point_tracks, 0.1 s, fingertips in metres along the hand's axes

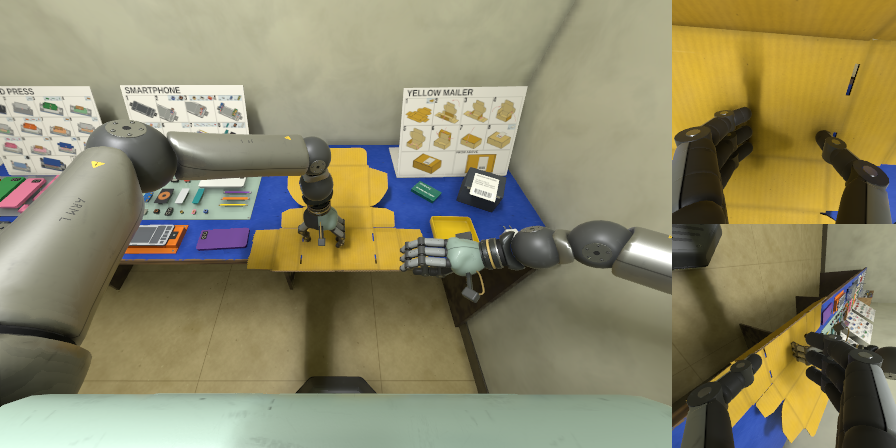R 182 96 585, -78 23 58, -60 -52 -60, 50, tips 0 -35 145, 23 33 146, 0 33 147, -23 33 147. L -39 41 754, 2 57 82, -100 1 2, 73, tips 0 46 145, 23 -45 147, 0 -45 147, -23 -45 147. Base. Head 0 52. Camera 641, 0 -61 -79
0: (467.9, 255.9, 0.516)
1: (418.2, 269.9, 0.606)
2: (405.9, 257.2, 0.564)
3 thumb: (0.000, -0.035, 0.145)
4 index: (0.023, 0.033, 0.146)
5 middle: (0.000, 0.033, 0.147)
6 ring: (-0.023, 0.033, 0.147)
10: (319.2, 212.9, 0.656)
11: (306.8, 236.8, 0.755)
12: (337.5, 236.3, 0.754)
13 thumb: (0.000, 0.046, 0.145)
14 index: (0.023, -0.045, 0.147)
15 middle: (0.000, -0.045, 0.147)
16 ring: (-0.023, -0.045, 0.147)
base: (0.000, 0.000, 0.000)
head: (0.001, 0.907)

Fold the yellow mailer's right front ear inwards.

0: (460.7, 257.9, 0.534)
1: (412.8, 271.3, 0.623)
2: (401.1, 258.1, 0.581)
10: (319.0, 215.8, 0.662)
11: (306.6, 238.9, 0.763)
12: (337.4, 238.5, 0.761)
13 thumb: (0.000, 0.048, 0.146)
14 index: (0.023, -0.050, 0.147)
